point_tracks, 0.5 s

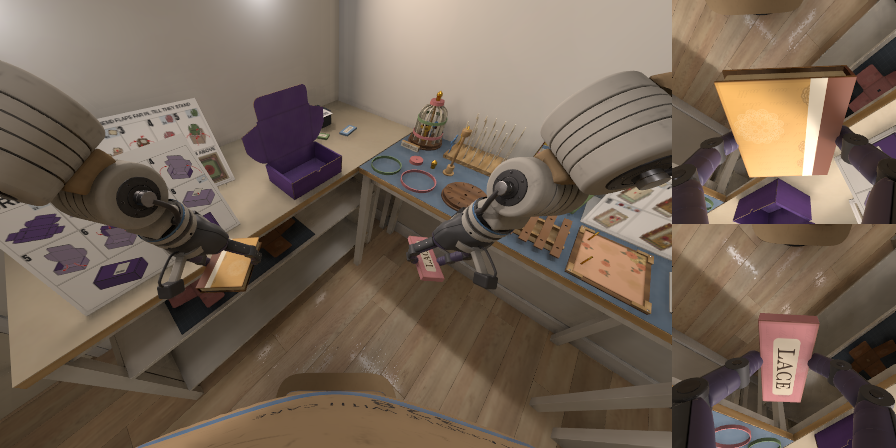R 189 73 453, -14 48 87, -99 -9 -11, 39, tips 0 -27 146, 0 29 146. L -201 71 433, 8 44 90, -100 6 7, 77, tips 0 51 146, 0 -43 146. Base. Head 0 49. Camera 1366, 0 -66 -75
0: (466.5, 232.5, 0.349)
1: (441.9, 259.9, 0.456)
2: (414.5, 257.8, 0.450)
3: (0.000, -0.027, 0.146)
4: (0.000, 0.029, 0.146)
10: (189.5, 235.8, 0.326)
11: (206.9, 260.9, 0.436)
12: (255.1, 258.6, 0.430)
13: (0.000, 0.051, 0.146)
14: (0.000, -0.043, 0.146)
base: (0.000, 0.000, 0.000)
head: (0.000, 0.851)

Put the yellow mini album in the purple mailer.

0: (466.5, 232.1, 0.350)
1: (438.5, 259.3, 0.457)
2: (418.1, 257.8, 0.452)
3: (0.000, -0.011, 0.141)
4: (0.000, 0.006, 0.139)
10: (190.1, 235.1, 0.326)
11: (210.8, 260.2, 0.436)
12: (251.7, 258.3, 0.431)
13: (0.000, 0.034, 0.146)
14: (0.000, -0.018, 0.143)
base: (0.111, -0.077, 0.129)
